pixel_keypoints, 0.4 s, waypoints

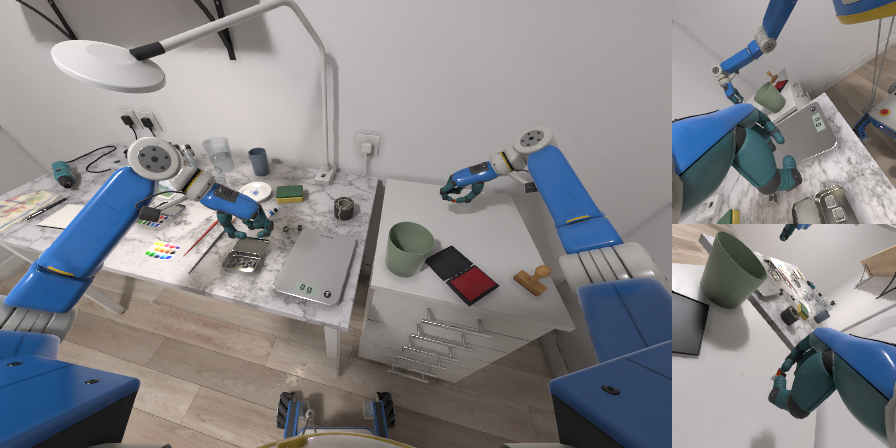R 349 -68 674, -6 61 79, -98 -18 6, 4, tips 18 33 107, 18 59 109, 7 44 66. L -186 31 508, 9 70 71, -100 6 6, 13, tips 17 -27 107, 17 -67 108, 6 -44 74. Base. Head 0 45. Camera 518, 0 -71 -71

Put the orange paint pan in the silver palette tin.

R636404376615461390609460388t500506497i501493497m500501496 L396456500409519500426518499t500500500i500500500m500500500 B500500500 E500500
